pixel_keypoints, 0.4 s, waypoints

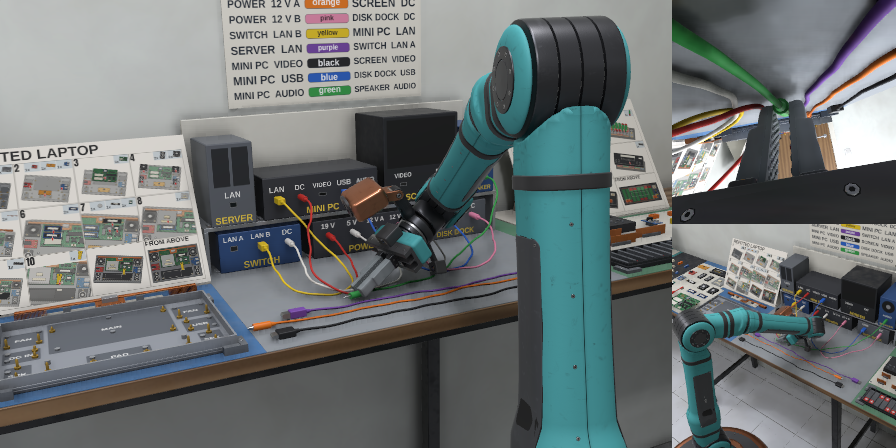R 45 107 1191, -67 68 -30, 55 19 -82, 10. Camera 415, -4 -97 -24

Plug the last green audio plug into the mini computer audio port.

R581468478526530497529535501
